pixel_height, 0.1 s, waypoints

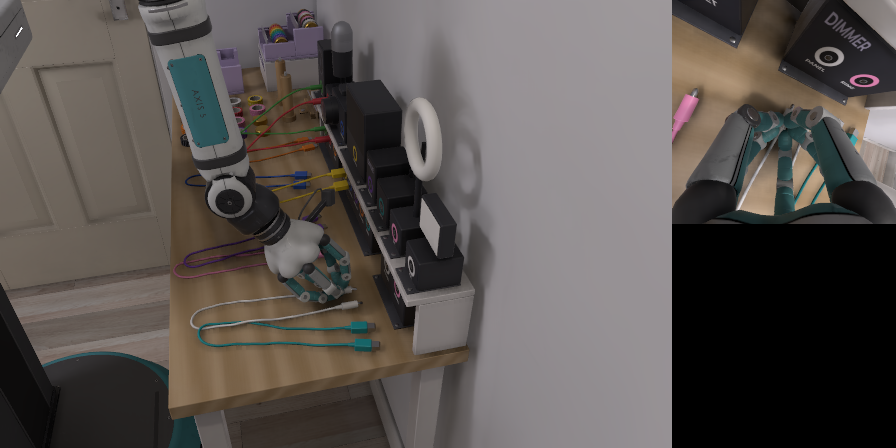R -16 661 710, 59 81 3, -20 18 -96, 10, tips 0 -13 144, 11 -4 144, 8 10 143, -6 12 144, -12 -6 144. Base. Camera 682, -1 60 80, 100 2 0

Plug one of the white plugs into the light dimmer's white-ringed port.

R334280033500500500490t500502499i497501499m499498499r501496498l503503499
